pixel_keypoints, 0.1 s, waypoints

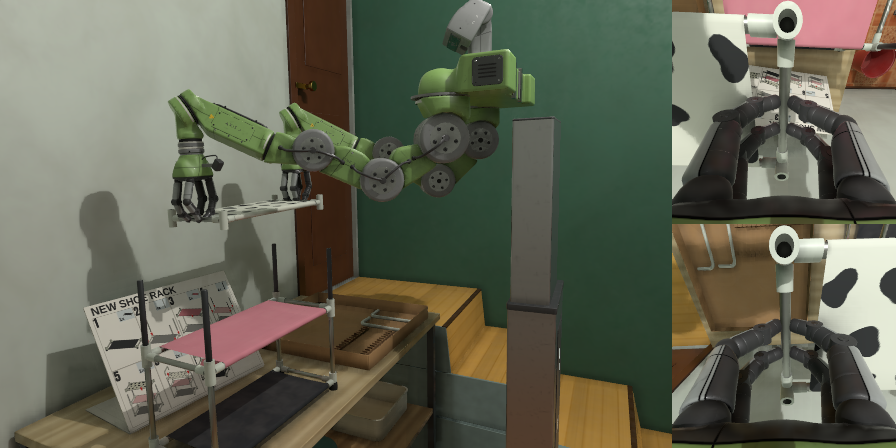R -121 -74 1548, 3 99 13, -50 13 -85, 5, tips 19 -8 145, 18 13 145, -18 13 145, -18 -8 144. L -334 -17 1187, 4 99 13, -50 14 -86, 5, tips 18 10 144, 18 -11 145, -18 -11 145, -18 10 145. Base. Camera 1373, -3 -99 -14

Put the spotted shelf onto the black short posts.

R455411468459470467455471471t500530480i500454463m500455465r500541468 L348418457348497460354496455t500471481i500544465m500543468r500459469 B500500500
